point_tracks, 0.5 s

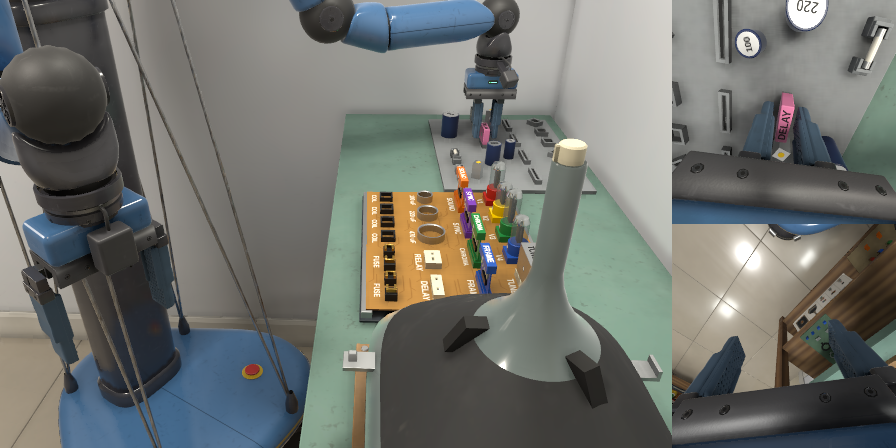R -215 92 562, 2 86 51, 66 -39 64, 94. L 303 -190 1171, 2 86 51, -100 -2 7, 25. Base. Camera 1221, -2 -86 -51
0: (85.5, 210.0, 0.501)
1: (58.3, 348.0, 0.525)
2: (164.5, 289.9, 0.598)
10: (490.7, 71.0, 1.111)
11: (472.7, 129.5, 1.173)
12: (494.9, 129.7, 1.170)
base: (0.000, 0.000, 0.000)

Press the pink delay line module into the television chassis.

0: (85.4, 210.1, 0.501)
1: (58.2, 348.2, 0.525)
2: (164.4, 290.1, 0.598)
10: (490.7, 71.2, 1.111)
11: (478.8, 129.8, 1.172)
12: (488.8, 129.9, 1.171)
